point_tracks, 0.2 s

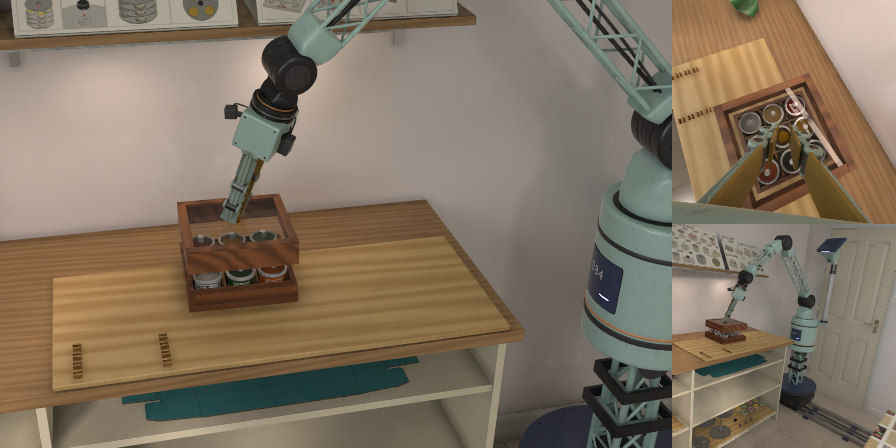R -207 -32 1923, -36 77 52, 29 -44 85, 22. Camera 1066, 2 -88 -47
0: (251.8, 159.8, 1.860)
1: (229.7, 211.7, 1.905)
2: (237.5, 202.8, 1.941)

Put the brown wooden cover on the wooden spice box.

0: (251.5, 160.7, 1.861)
1: (231.9, 210.5, 1.915)
2: (235.9, 206.0, 1.933)
